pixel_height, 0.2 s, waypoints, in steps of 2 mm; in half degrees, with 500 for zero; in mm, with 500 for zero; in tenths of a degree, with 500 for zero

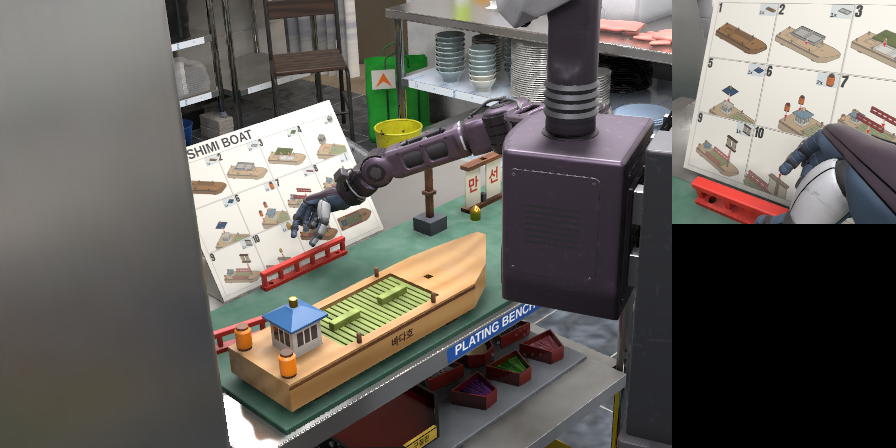R -116 766 1615, -46 79 -40, -66 -1 75, 27, tips 13 12 104, 13 67 106, 5 36 62, -8 33 56, -18 32 50. Base. Camera 1673, -3 42 91, 100 7 0

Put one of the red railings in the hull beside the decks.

R304241447500500500493t500505500i500495499m500500500r500500500l500500500
